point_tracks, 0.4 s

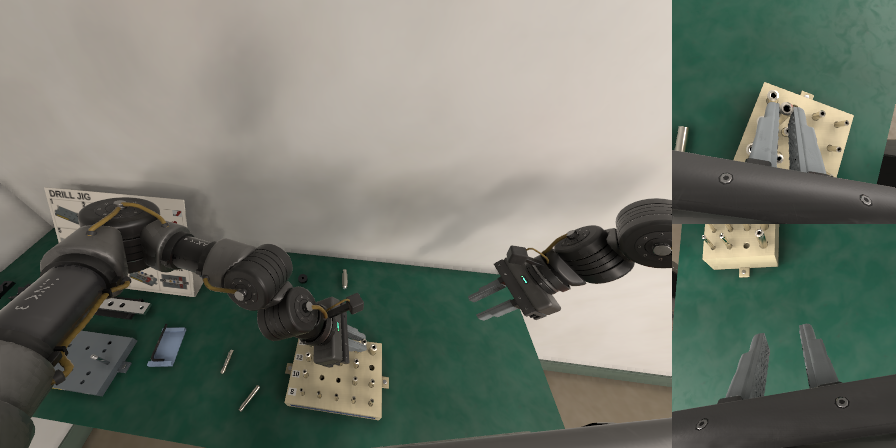R 305 174 544, -57 59 56, -8 -73 68, 30. L 49 250 544, 61 50 61, 3 76 -65, 11. Base. Camera 726, 0 -68 -73
0: (536.8, 278.3, 0.476)
1: (484.8, 316.6, 0.527)
2: (473.9, 294.3, 0.561)
10: (321.9, 326.7, 0.470)
11: (358.9, 349.0, 0.534)
12: (357.5, 333.6, 0.554)
base: (0.000, 0.000, 0.000)

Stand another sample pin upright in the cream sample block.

0: (537.0, 278.3, 0.476)
1: (484.9, 316.6, 0.527)
2: (474.0, 294.4, 0.561)
10: (332.8, 344.0, 0.489)
11: (370.0, 361.9, 0.550)
12: (368.8, 351.9, 0.564)
